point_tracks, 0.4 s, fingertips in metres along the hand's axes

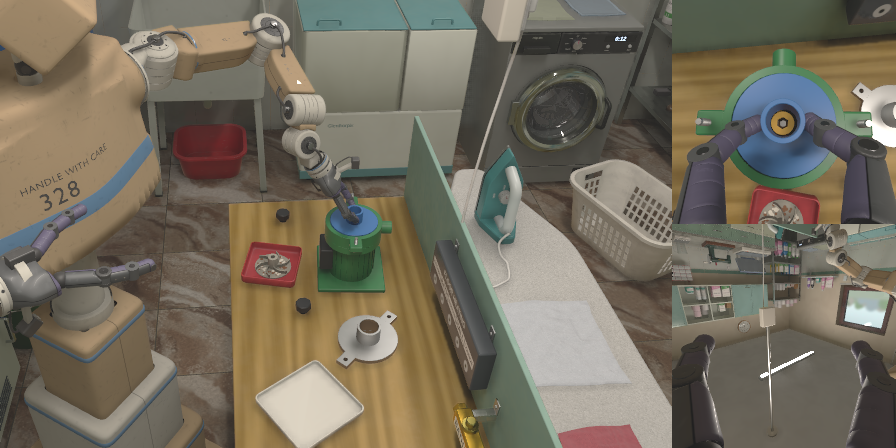R -296 19 917, 66 -39 64, -74 -48 47, 126, tips 0 -74 146, 0 74 147. L 41 -29 1680, 50 64 58, 8 63 -77, 32, tips 0 24 145, 0 -25 146. Base. Camera 1226, 5 -77 -63
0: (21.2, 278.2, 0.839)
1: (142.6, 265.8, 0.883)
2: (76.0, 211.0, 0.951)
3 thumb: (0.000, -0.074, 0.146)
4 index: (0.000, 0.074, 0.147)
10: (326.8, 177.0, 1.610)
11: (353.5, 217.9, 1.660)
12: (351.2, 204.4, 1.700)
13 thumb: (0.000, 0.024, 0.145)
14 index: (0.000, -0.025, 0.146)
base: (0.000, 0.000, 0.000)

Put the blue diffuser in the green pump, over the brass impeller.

0: (21.0, 278.1, 0.839)
1: (142.4, 265.7, 0.883)
2: (75.9, 211.0, 0.951)
10: (326.4, 180.1, 1.617)
11: (352.7, 218.8, 1.673)
12: (351.1, 209.2, 1.701)
13 thumb: (0.000, 0.005, 0.139)
14 index: (0.000, 0.003, 0.135)
